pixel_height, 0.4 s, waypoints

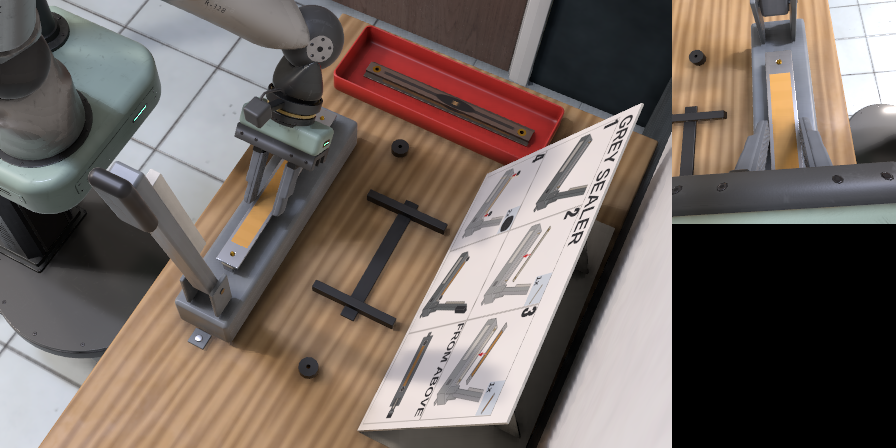R -88 1008 601, -28 81 -52, -88 0 47, 31. Camera 1097, 0 87 49, 100 0 0

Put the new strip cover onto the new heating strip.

R265199087500499499515
